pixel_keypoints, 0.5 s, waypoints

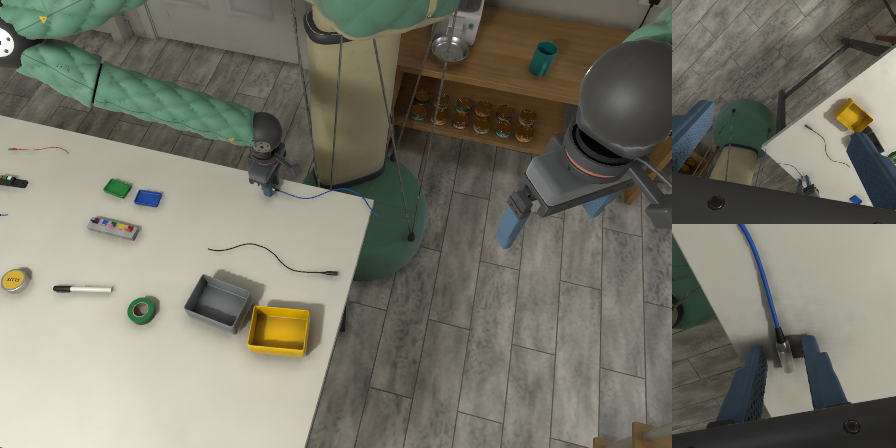R -164 -96 1353, -1 51 86, -37 80 -47, 30. L 252 -4 628, 0 51 86, -93 31 -18, 110. Camera 1131, 0 -51 -86

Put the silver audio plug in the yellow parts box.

R430399500436437495433446505 L754401500664519500758469500
